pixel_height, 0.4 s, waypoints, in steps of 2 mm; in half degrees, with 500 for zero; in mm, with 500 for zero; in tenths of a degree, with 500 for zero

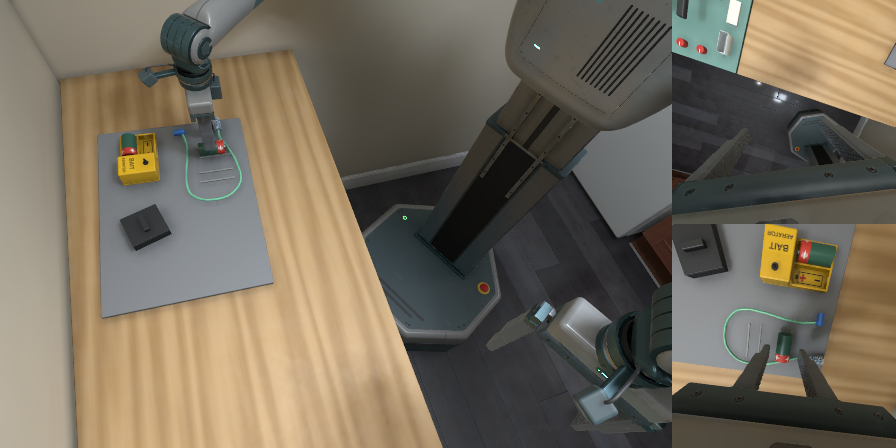R -207 801 645, -1 100 0, -26 -1 97, 52. L 335 571 87, 0 100 0, -70 0 71, 128. Base. Camera 1739, 10 88 47, 99 -11 0

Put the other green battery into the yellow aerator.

R210144449499501499500 L537379584 B500500500
